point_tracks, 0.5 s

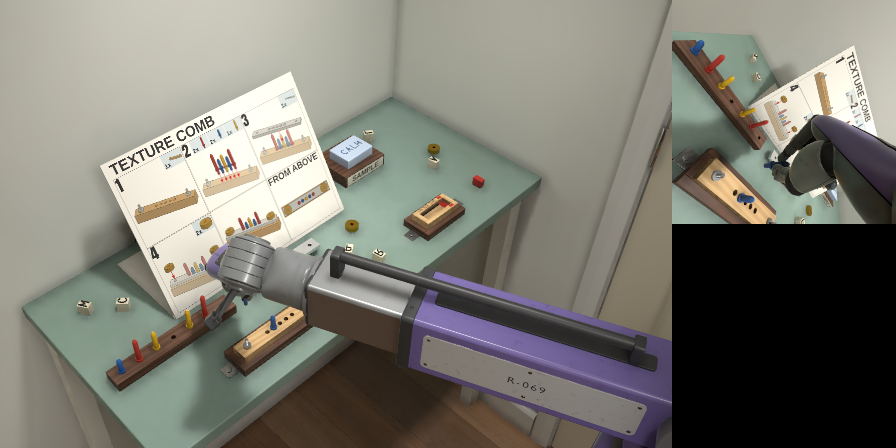R -151 111 1229, 27 50 82, -70 -48 52, 0, tips 16 41 122, 16 60 122, 6 35 78, -8 30 69, -17 31 61. Base. Camera 1030, 0 -74 -68
0: (212.7, 257.1, 1.130)
1: (246.5, 293.9, 1.224)
2: (238.7, 287.4, 1.234)
3: (0.016, 0.041, 0.122)
4: (0.016, 0.060, 0.122)
5: (0.006, 0.035, 0.078)
6: (-0.008, 0.030, 0.069)
7: (-0.017, 0.031, 0.061)
base: (0.000, 0.000, 0.000)

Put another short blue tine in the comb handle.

0: (257.1, 267.0, 1.159)
1: (287.1, 301.7, 1.253)
2: (279.1, 295.2, 1.264)
3: (0.016, 0.048, 0.119)
4: (0.017, 0.054, 0.120)
5: (0.006, 0.033, 0.074)
6: (-0.008, 0.030, 0.066)
7: (-0.016, 0.031, 0.062)
